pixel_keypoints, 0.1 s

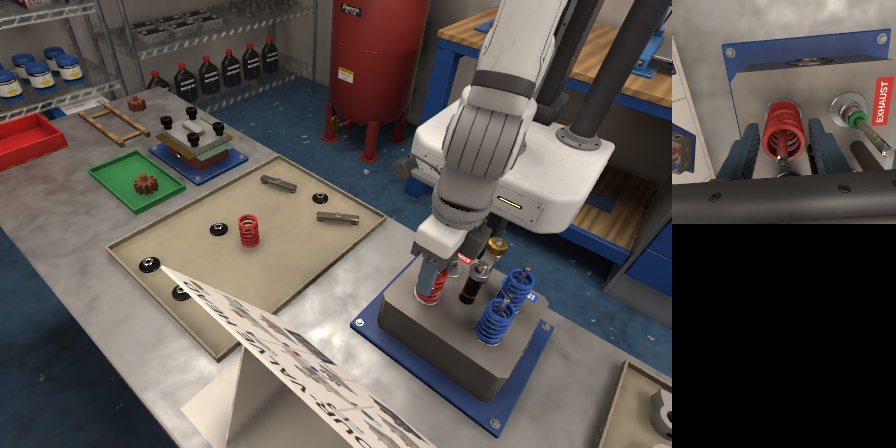R 143 75 577, -6 73 68, 64 -49 59, 46. Base. Camera 570, 6 -73 -68

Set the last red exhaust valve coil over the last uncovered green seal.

R620475487586589488608550489
